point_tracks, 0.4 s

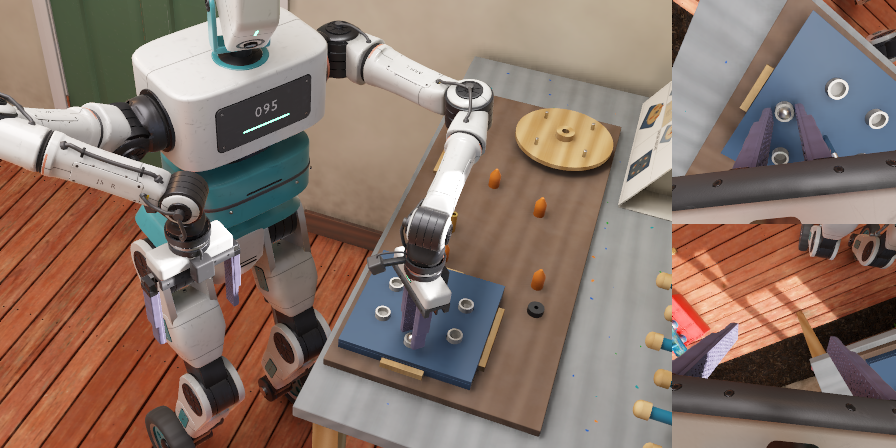R -229 150 1485, -4 73 68, 79 -40 47, 128. L 138 196 1621, -4 73 68, -37 -65 67, 32. Base. Camera 1312, 4 -73 -68
0: (190.5, 263.1, 1.403)
1: (156.1, 334.6, 1.450)
2: (233.7, 294.6, 1.519)
10: (418.9, 286.8, 1.539)
11: (405.6, 321.9, 1.639)
12: (418.1, 343.1, 1.604)
base: (0.000, 0.000, 0.000)

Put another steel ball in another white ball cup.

0: (190.3, 263.2, 1.403)
1: (155.9, 334.7, 1.450)
2: (233.5, 294.6, 1.519)
10: (423.6, 266.9, 1.520)
11: (409.8, 303.6, 1.619)
12: (422.6, 324.6, 1.584)
